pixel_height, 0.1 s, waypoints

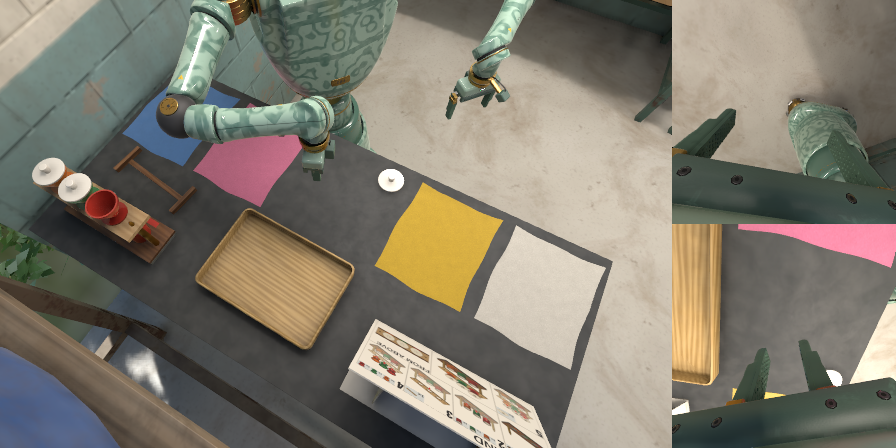R -66 863 518, 0 100 0, 10 0 99, 36. L 372 950 775, 0 100 0, -93 0 -36, 110. Base. Camera 1035, -2 92 39, 100 2 0

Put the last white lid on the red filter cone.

R349164152499496499500 L466108085500500500500 B500500500
